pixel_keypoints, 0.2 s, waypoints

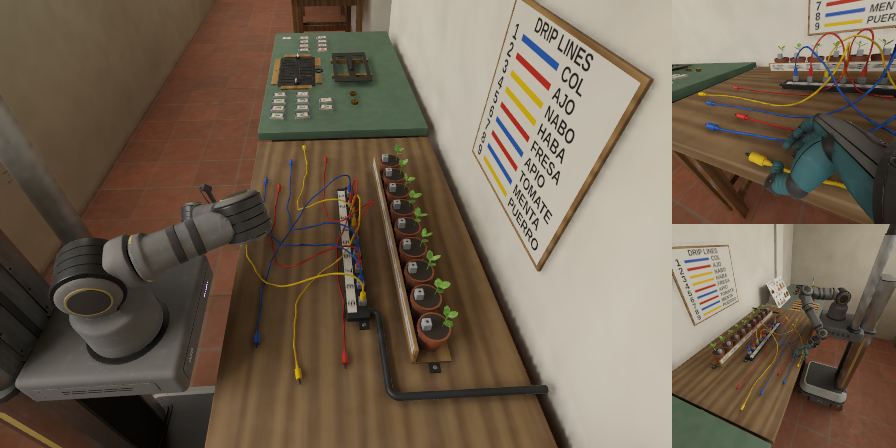R -261 -36 1144, -8 -4 100, 100 1 8, 12, tips 15 22 90, 14 56 91, 6 37 62. Base. Camera 1613, 0 -71 -70

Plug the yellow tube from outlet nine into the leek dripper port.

R406477517407477515420477515t500500500i500500500m500500499 B500500500
